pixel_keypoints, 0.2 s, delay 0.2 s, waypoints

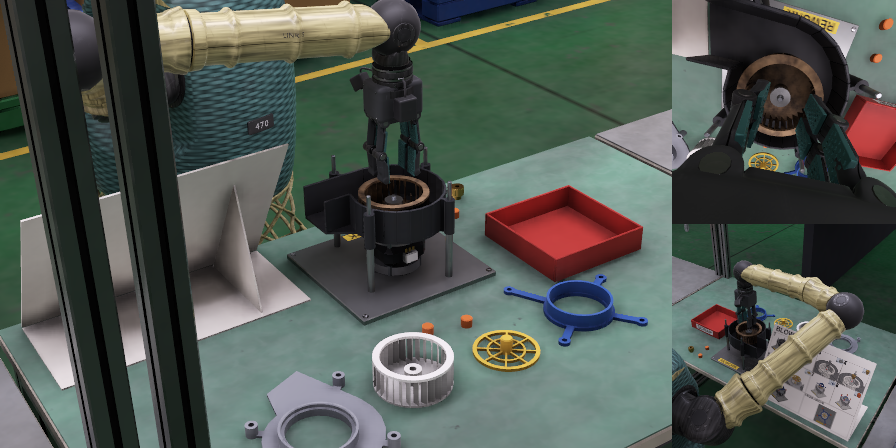R 93 -96 1797, 4 87 49, 89 -26 39, 43. Base. Camera 987, -4 -87 -49

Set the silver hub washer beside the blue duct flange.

R554325504539434503572420503 B501500500
